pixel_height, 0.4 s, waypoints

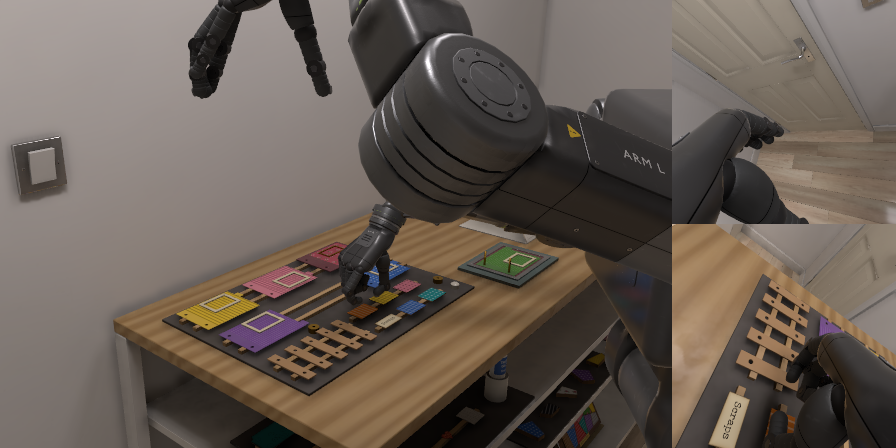R 61 591 1172, 1 100 0, -75 1 -67, 19, tips 17 23 106, 17 70 107, 6 44 74, -10 40 66, -21 39 60. L -71 116 715, 0 100 0, 100 0 -9, 96, tips 15 12 123, 21 -106 124, 4 -106 125, -13 -107 122, -28 -104 102. Base. Camera 646, 0 35 94, 100 0 0

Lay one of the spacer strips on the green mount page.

R348317037500485502501t501499500i500499500m500500500r500500500l500500500 L263083530500500500500 B500500500
